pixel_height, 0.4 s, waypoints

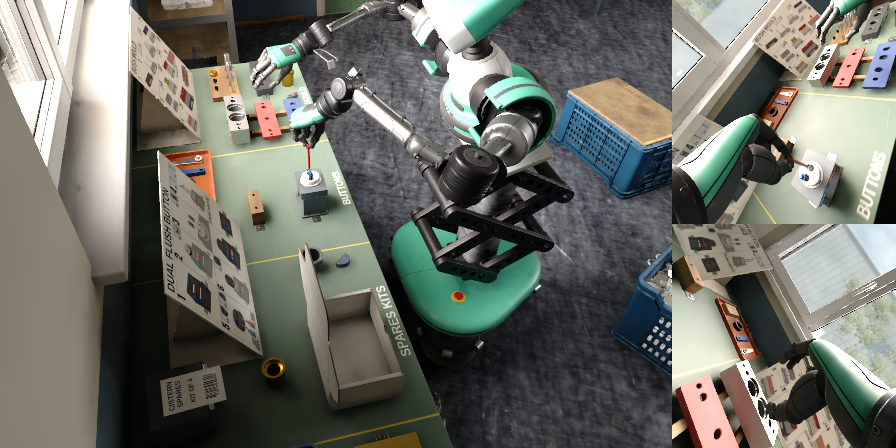R -206 878 1480, -61 79 -6, -56 -48 -68, 61, tips 15 9 124, 24 85 126, 6 84 125, -10 40 66, -21 39 59. L -65 847 1149, -2 100 3, 93 3 -36, 0, tips 15 -38 124, 16 -55 125, 6 -45 63, -10 -42 56, -22 -42 51. Base. Camera 1047, 0 70 71, 100 0 0

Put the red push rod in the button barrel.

R263083169500500500499t500500500i499501499m500501500r500500500l500500500 L307145189500500500501t501490497i502509497m500500500r499500501l500500500 B500500500
